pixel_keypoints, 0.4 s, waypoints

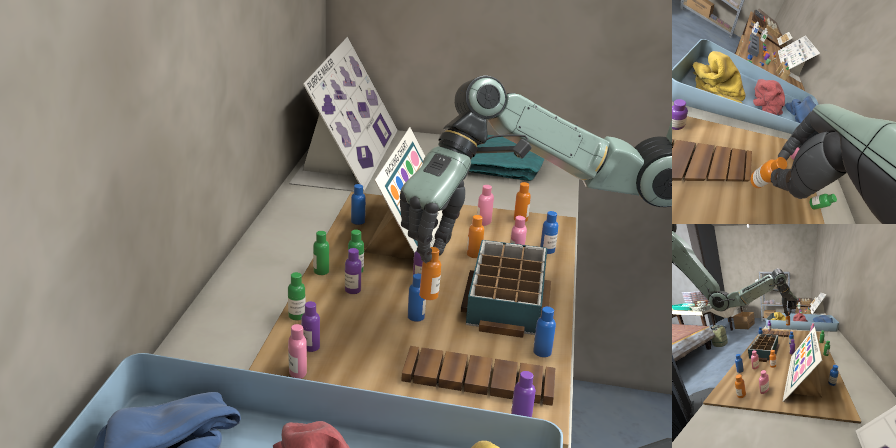R 159 42 1431, -5 91 42, -67 28 -69, 5, tips 19 40 149, 21 73 150, 9 54 76, -13 51 67. Base. Camera 908, 0 -89 -46

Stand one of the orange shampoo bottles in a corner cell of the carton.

R657420562652512558647518560t501512496i502490497m500500500r500500500 B500500500
